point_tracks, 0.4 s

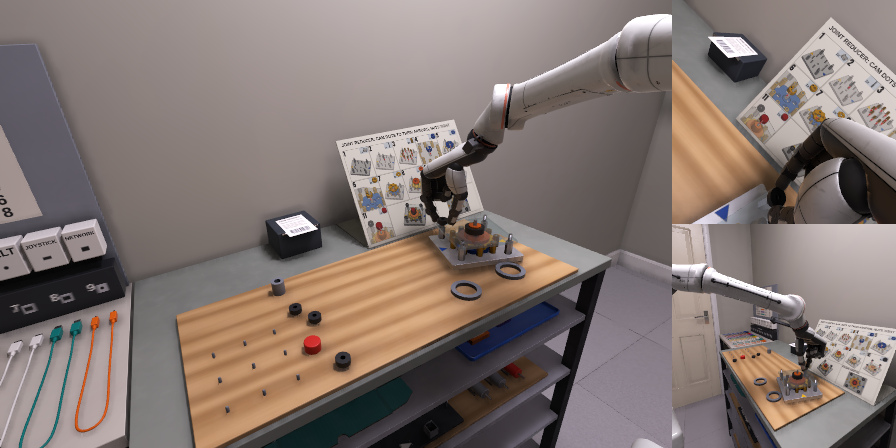R 268 -19 877, 11 91 39, -65 -23 73, 8, tips 18 46 177, 24 87 177, 9 63 98, -14 59 88, -31 58 79. Base. Camera 1257, -8 -91 -42
0: (442.4, 168.6, 0.830)
1: (447.0, 216.5, 0.867)
2: (437.3, 214.1, 0.887)
3: (0.018, 0.046, 0.177)
4: (0.024, 0.087, 0.177)
5: (0.009, 0.063, 0.098)
6: (-0.014, 0.059, 0.088)
7: (-0.031, 0.058, 0.079)
base: (0.000, 0.000, 0.000)

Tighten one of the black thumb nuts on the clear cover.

0: (442.2, 168.4, 0.830)
1: (448.2, 216.8, 0.863)
2: (435.8, 213.7, 0.890)
3: (0.019, 0.040, 0.177)
4: (0.023, 0.093, 0.178)
6: (-0.014, 0.059, 0.087)
7: (-0.030, 0.058, 0.078)
